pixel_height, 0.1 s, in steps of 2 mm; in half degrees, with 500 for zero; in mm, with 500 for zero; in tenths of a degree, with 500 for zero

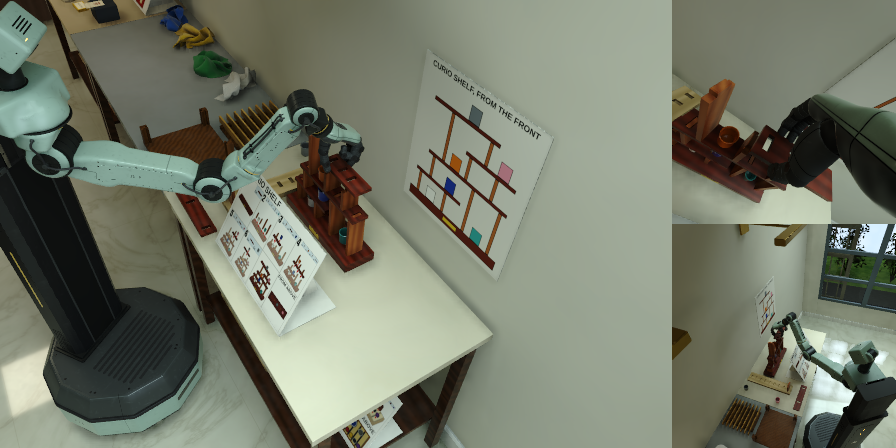R 44 998 1209, 1 100 -3, 85 1 53, 50, tips 19 20 149, 30 88 150, 8 88 149, -13 51 67. Base. Camera 2111, 3 72 70, 100 -4 0

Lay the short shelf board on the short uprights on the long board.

R338162548500500500485t503538490i499481496m499482494r500500500
